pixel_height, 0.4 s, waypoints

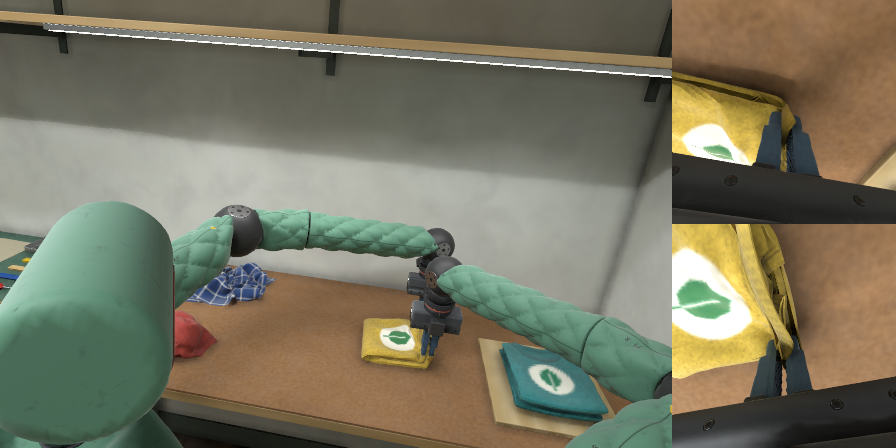R 265 637 899, -3 100 9, 99 4 -11, 6. L 278 637 1031, -5 99 -11, 99 4 -12, 7. Base. Camera 680, 3 35 94, 100 -7 0

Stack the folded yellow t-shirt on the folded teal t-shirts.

R404294181499500496499 L401268182498500496493 B500500500
